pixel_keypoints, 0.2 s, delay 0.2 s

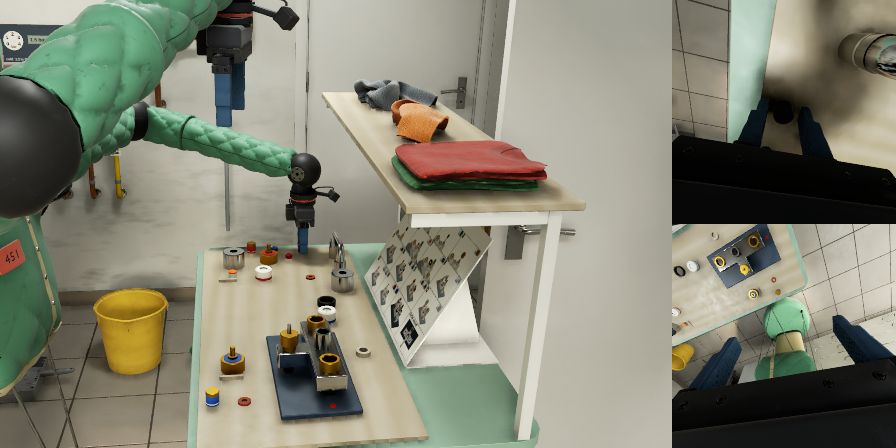R -152 -166 1065, -3 94 34, -3 34 -94, 110. L -88 58 1943, -3 94 35, 15 35 -93, 36. Camera 1593, 3 -94 -35

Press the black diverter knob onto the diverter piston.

R394201500402316500387342500 L467467500467535506466528494
